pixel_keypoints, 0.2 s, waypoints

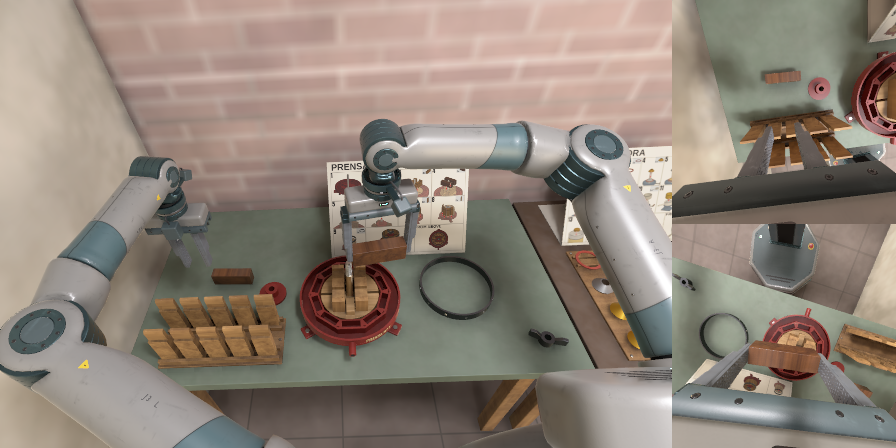R 90 54 799, 5 71 71, -98 15 -8, 115. L -333 87 899, 5 70 71, 100 -5 -2, 39. Base. Camera 925, -5 -70 -71

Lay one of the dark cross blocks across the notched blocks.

R516473523544530515488535529 L345501500 B500500500
